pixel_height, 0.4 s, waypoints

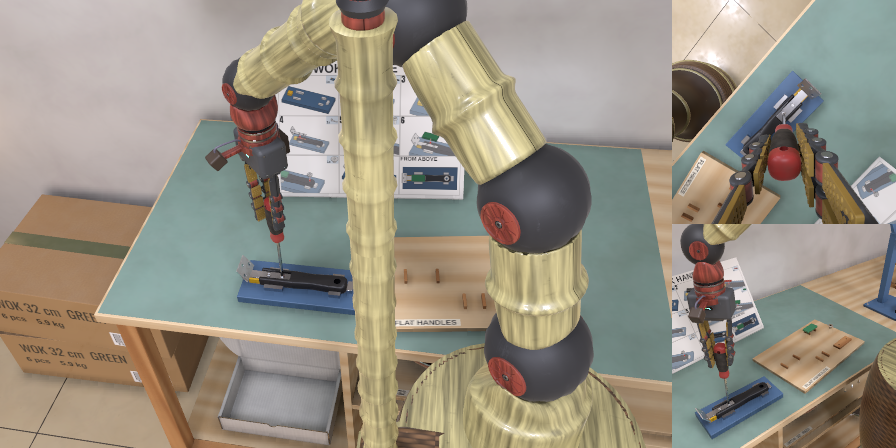R -169 872 929, 0 100 0, -57 0 82, 31. Camera 1080, -4 70 72, 100 6 0

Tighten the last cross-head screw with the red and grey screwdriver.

R271214205499522501469
